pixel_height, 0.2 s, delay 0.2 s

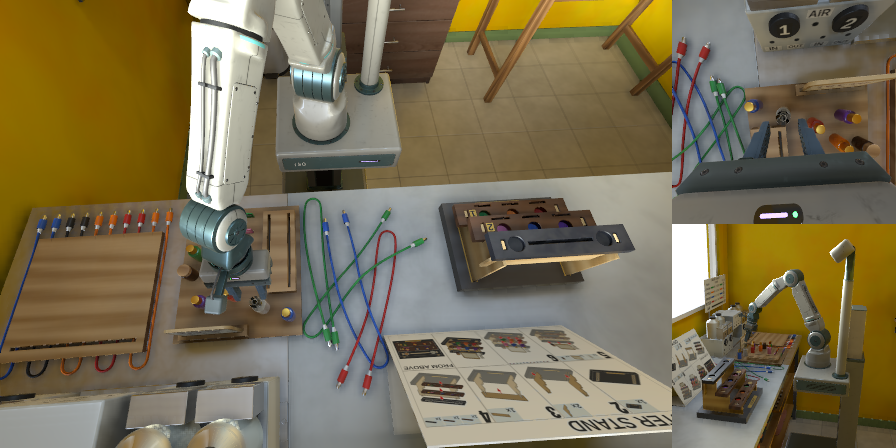R -166 603 109, 1 96 -26, -100 -1 -7, 40. Base. Camera 740, 1 92 40, 100 -1 0

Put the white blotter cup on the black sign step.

R253297110500500499500
